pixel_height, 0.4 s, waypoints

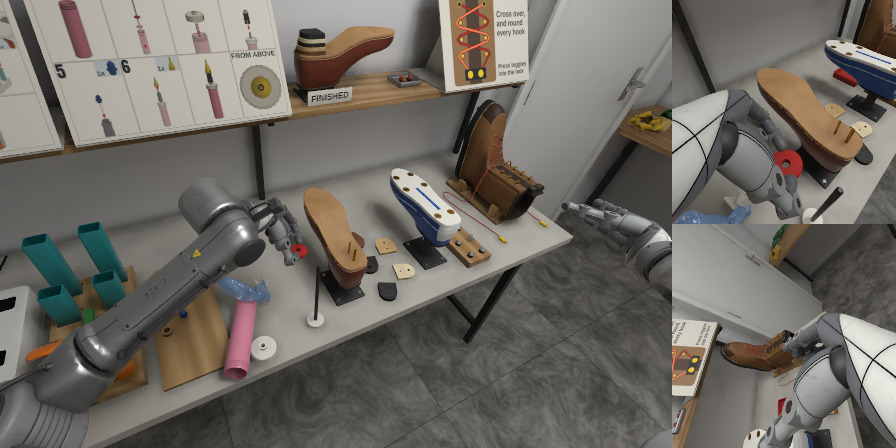R 479 360 483, -48 12 87, 83 37 41, 104, tips 9 -10 133, 25 112 135, 7 113 135, -11 113 131. L -40 519 492, 54 84 -8, 0 -10 -99, 21, tips 15 -22 122, 19 -68 124, 7 -49 68, -11 -47 61. Base. Camera 713, 5 67 74, 100 -7 0

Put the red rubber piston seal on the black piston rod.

R585205353 L314252223506507504485t500490498i501510496m500500500r500500500 B500499500
